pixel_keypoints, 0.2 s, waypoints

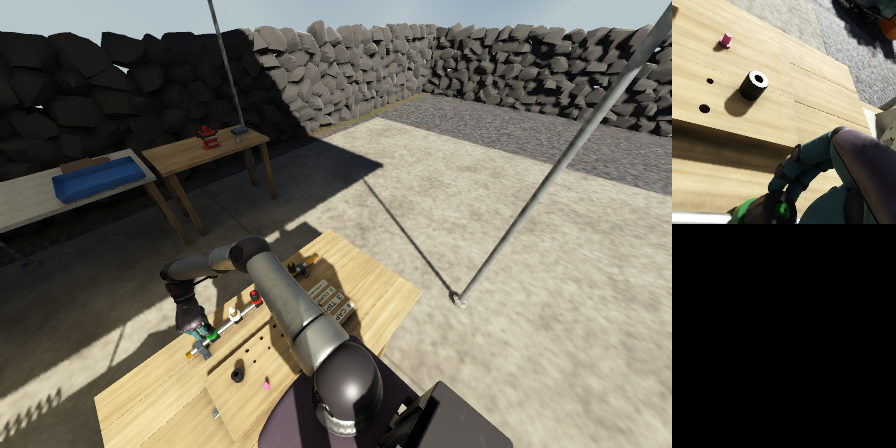R -461 370 794, 2 73 68, 37 63 -68, 26, tips 15 24 124, 24 65 125, 7 65 125, -10 43 56, -22 42 51. Base. Camera 886, 0 -74 -68

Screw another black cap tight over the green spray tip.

R354631503373648497368661508t502531489i498485495m499483492r500500500l501499501 B499501500
